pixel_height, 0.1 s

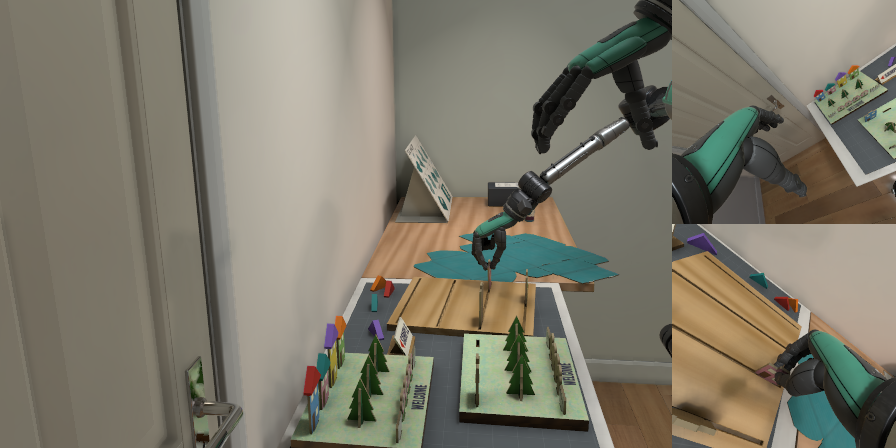R 360 536 1595, 0 100 0, -95 1 30, 0, tips 15 39 124, 24 54 125, 6 54 125, -10 40 63, -21 39 57. L 296 115 779, 0 100 0, 98 0 -19, 96, tips 15 12 123, 21 -106 124, 4 -106 125, -13 -107 122, -28 -104 102. Base. Camera 621, -1 25 97, 100 4 0

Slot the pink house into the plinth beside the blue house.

R488256104t502511496i499494498m500494497r500500498l501500498 L594139506 B500500500
